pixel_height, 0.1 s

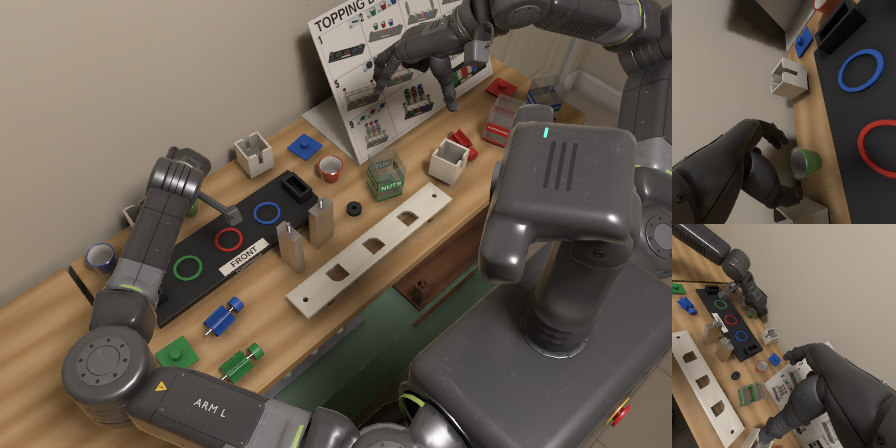R 119 616 663, 0 100 0, -92 0 39, 96, tips 15 -12 123, 24 105 124, 6 106 125, -10 40 67, -21 39 60. L -293 845 653, -47 87 15, -31 0 -95, 66, tips 15 -7 124, 24 -87 126, 7 -88 125, -10 -40 66, -21 -39 60. Base. Camera 905, -1 83 56, 100 1 0

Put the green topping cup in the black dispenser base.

R414094289500500500500t500500500i500500500m499500500r500500500l500500500 L184196042500499500495t500495500i500504500m500505500r500500500l500500500 B500500500
